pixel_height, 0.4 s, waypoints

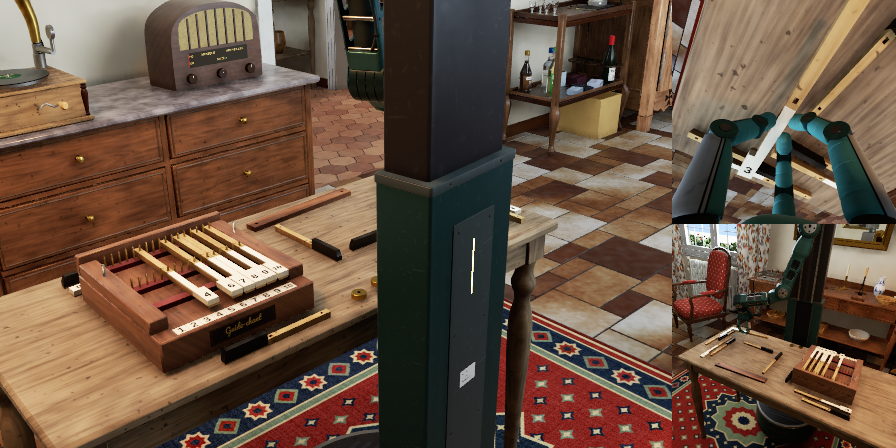R 223 613 1526, 1 100 0, -71 1 71, 16, tips 0 -19 153, 13 7 152, -14 8 152. Base. Camera 680, -1 40 92, 100 3 0

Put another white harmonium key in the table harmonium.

R427195068500513500485t500503499i499498499m500498499 B500500500
